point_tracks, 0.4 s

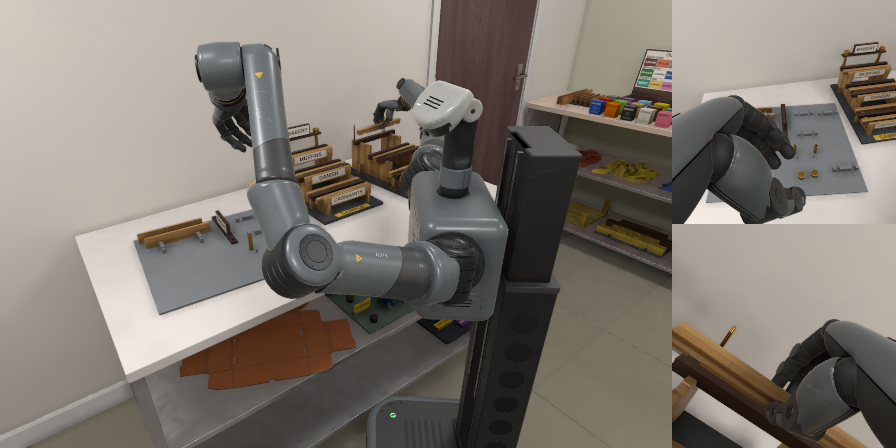R 186 -420 1839, -27 68 68, -62 -66 42, 12, tips 17 33 124, 25 61 125, 6 61 124, -14 61 120. L -166 -181 924, 45 59 67, 70 23 -67, 29, tips 17 -24 123, 26 -70 125, 6 -70 124, -15 -70 121. Base. Camera 728, -3 -88 -48
0: (389.5, 97.7, 1.757)
1: (381.9, 124.9, 1.832)
2: (376.9, 120.7, 1.845)
3: (0.017, 0.033, 0.124)
4: (0.025, 0.061, 0.125)
5: (0.006, 0.061, 0.124)
6: (-0.014, 0.061, 0.120)
10: (220.5, 92.0, 0.843)
11: (263.2, 138.1, 0.907)
12: (249.6, 135.8, 0.940)
13: (0.017, -0.024, 0.123)
14: (0.026, -0.070, 0.125)
15: (0.006, -0.070, 0.124)
16: (-0.015, -0.070, 0.121)
base: (0.000, 0.000, 0.000)

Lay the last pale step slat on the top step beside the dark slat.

0: (389.9, 105.8, 1.775)
1: (381.6, 131.6, 1.853)
2: (378.4, 128.9, 1.862)
3: (0.020, 0.054, 0.116)
4: (0.024, 0.049, 0.120)
5: (0.006, 0.057, 0.122)
6: (-0.014, 0.058, 0.119)
10: (220.4, 92.1, 0.843)
11: (263.1, 138.1, 0.907)
12: (249.6, 135.8, 0.940)
14: (0.025, -0.069, 0.125)
16: (-0.014, -0.071, 0.121)
